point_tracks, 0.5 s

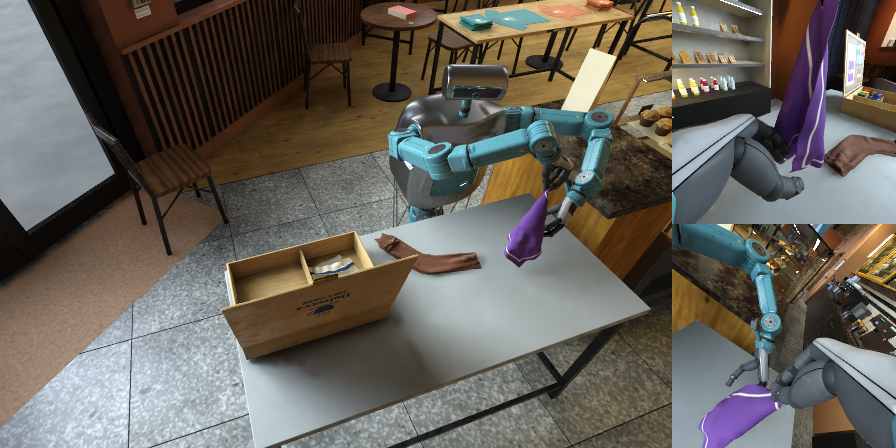R 661 -121 1243, 2 71 71, 99 -12 9, 0, tips 14 40 125, 21 47 124, 5 48 125. L 711 6 1414, -69 43 59, 16 -70 70, 36, tips 15 -21 124, 21 -72 125, 4 -72 125. Base. Camera 1162, -2 -71 -70
0: (562.7, 152.0, 1.158)
1: (544.9, 184.5, 1.242)
2: (550.9, 183.8, 1.244)
3: (0.014, 0.040, 0.125)
4: (0.021, 0.047, 0.124)
5: (0.005, 0.048, 0.125)
10: (571.3, 209.5, 1.343)
11: (534.7, 219.2, 1.433)
12: (537.7, 230.3, 1.394)
13: (0.015, -0.021, 0.124)
14: (0.021, -0.072, 0.125)
15: (0.004, -0.072, 0.125)
base: (0.000, 0.000, 0.000)

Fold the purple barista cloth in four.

0: (562.8, 151.9, 1.158)
1: (544.9, 184.5, 1.242)
2: (551.0, 183.8, 1.244)
3: (0.017, 0.063, 0.115)
4: (0.019, 0.035, 0.119)
5: (0.005, 0.042, 0.122)
10: (565.9, 211.9, 1.354)
11: (529.9, 221.4, 1.444)
12: (532.7, 232.4, 1.405)
13: (0.015, -0.022, 0.124)
